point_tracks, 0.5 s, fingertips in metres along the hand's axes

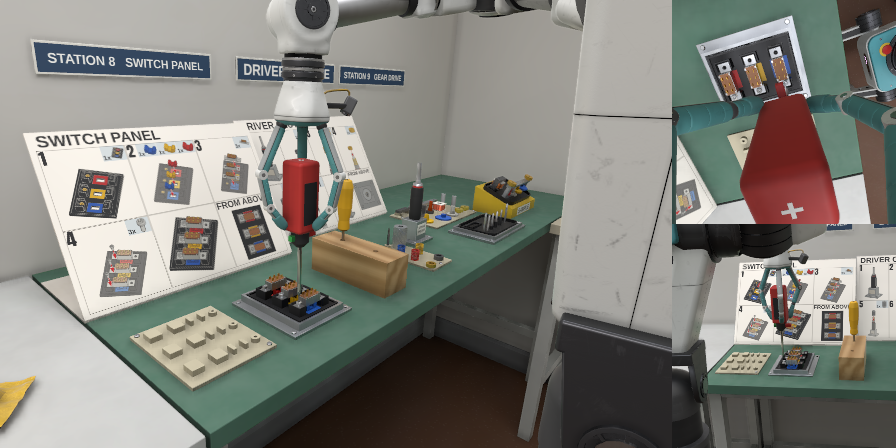R -55 -7 693, -4 96 29, 5 29 -95, 42, tips 0 -27 199, 24 14 199, -24 14 200. Camera 377, 4 -95 -30
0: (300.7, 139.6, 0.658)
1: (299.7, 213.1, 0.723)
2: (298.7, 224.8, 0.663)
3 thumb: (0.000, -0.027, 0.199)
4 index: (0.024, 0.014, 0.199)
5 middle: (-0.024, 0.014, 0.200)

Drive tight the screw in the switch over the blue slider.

0: (300.5, 147.2, 0.664)
1: (299.4, 220.8, 0.722)
2: (298.7, 230.0, 0.676)
3 thumb: (0.000, -0.005, 0.192)
4 index: (-0.003, -0.004, 0.189)
5 middle: (0.004, -0.004, 0.189)
